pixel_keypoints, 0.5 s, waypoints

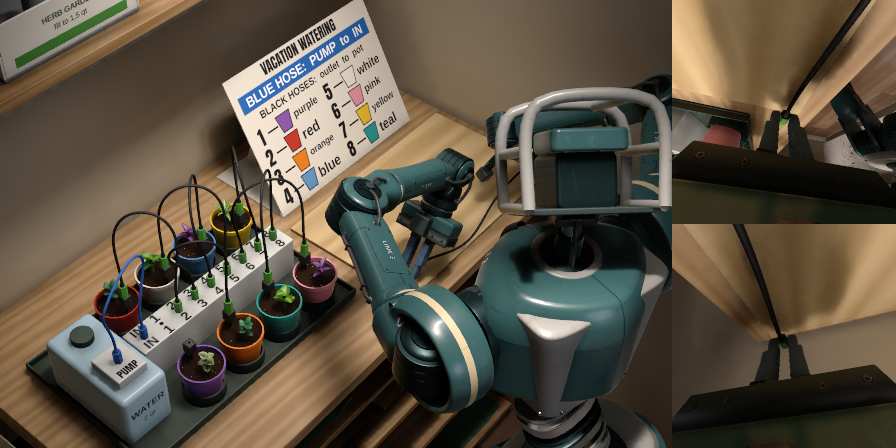R 406 -132 2223, 41 22 88, -75 -47 47, 14. L 139 85 1996, -37 90 24, 77 44 -46, 14. Base. Camera 1488, 1 -72 -69

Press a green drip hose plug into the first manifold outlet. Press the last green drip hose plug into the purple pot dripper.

R670331422679397421673387419 L571477438570557465560552461 B500500500
